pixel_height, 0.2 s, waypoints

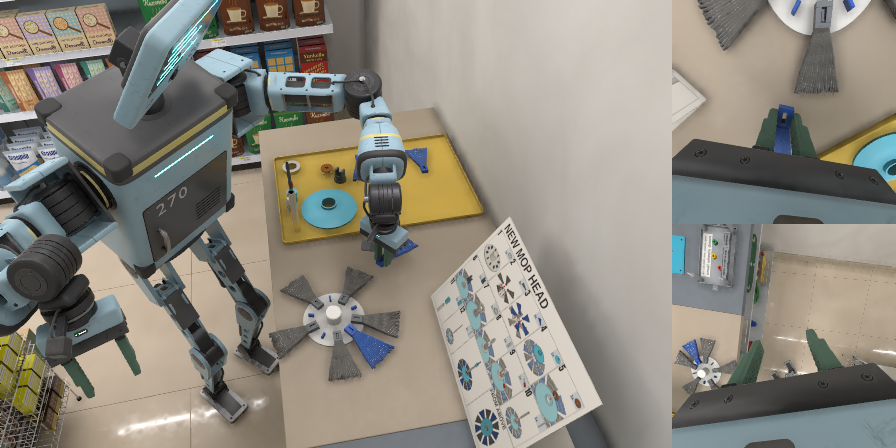R -385 717 370, 17 94 -30, -86 0 -50, 60. L 65 1001 821, -1 100 0, -73 0 68, 19. Base. Camera 1073, -4 73 69, 100 5 0

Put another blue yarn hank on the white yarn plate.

R111376356500500500500 L354295055500539500493 B500500500
